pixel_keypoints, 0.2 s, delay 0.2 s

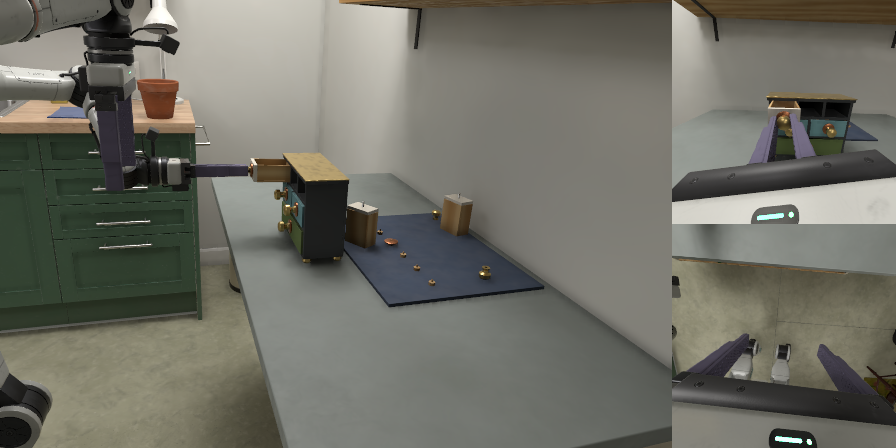R -344 -87 829, -6 93 36, 22 36 -90, 128. L -221 -127 1213, 96 -4 29, 29 19 -94, 23. Base. Camera 497, 6 -93 -36

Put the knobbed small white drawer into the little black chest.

R279304500 L354422502408422506407419497 B500500500
